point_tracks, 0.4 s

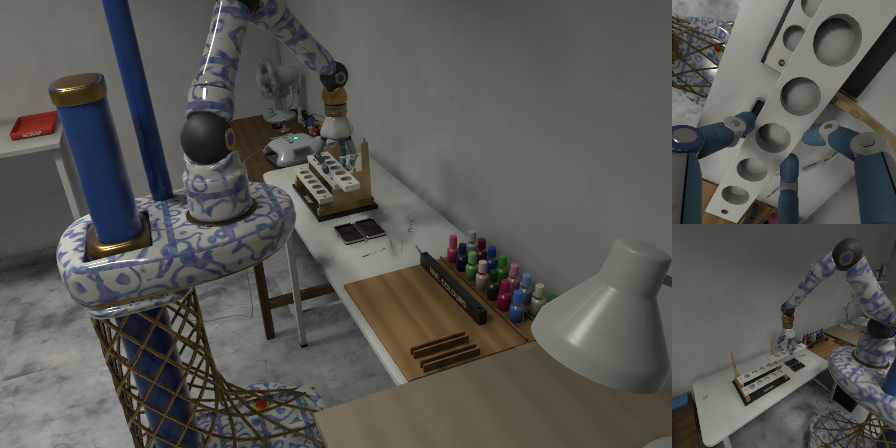R 8 -159 1628, 5 89 45, 94 -19 27, 39, tips 0 -36 146, 17 16 143, -17 16 143. Base. Camera 778, -9 -88 -46
0: (335.7, 123.9, 1.574)
1: (327.9, 167.5, 1.620)
2: (348.0, 164.0, 1.636)
3: (0.000, -0.036, 0.146)
4: (0.017, 0.016, 0.143)
5: (-0.017, 0.016, 0.143)
base: (0.000, 0.000, 0.000)

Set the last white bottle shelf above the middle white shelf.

0: (333.1, 111.0, 1.664)
1: (328.2, 152.2, 1.712)
2: (342.5, 149.8, 1.724)
3: (0.000, -0.014, 0.139)
4: (0.008, 0.004, 0.137)
5: (-0.008, 0.003, 0.137)
